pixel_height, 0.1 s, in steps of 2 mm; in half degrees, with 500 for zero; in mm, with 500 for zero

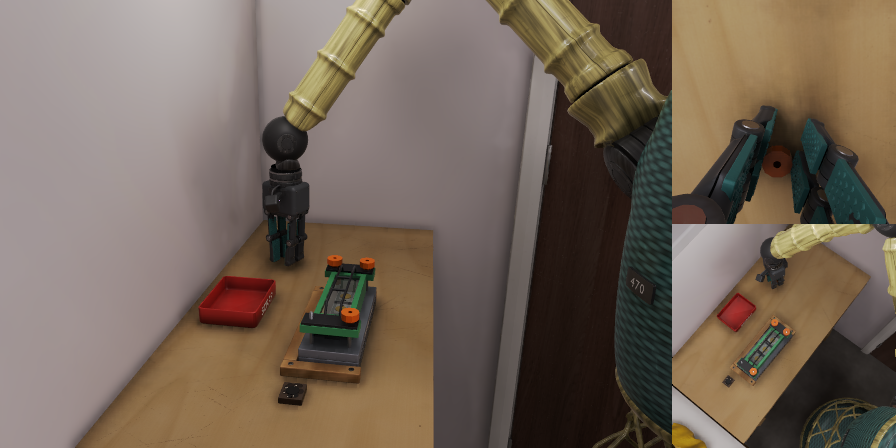R -96 454 1101, 0 100 0, -84 0 55, 25. Camera 1364, 0 34 94, 100 -1 0

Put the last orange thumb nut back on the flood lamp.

R287244464500497500492
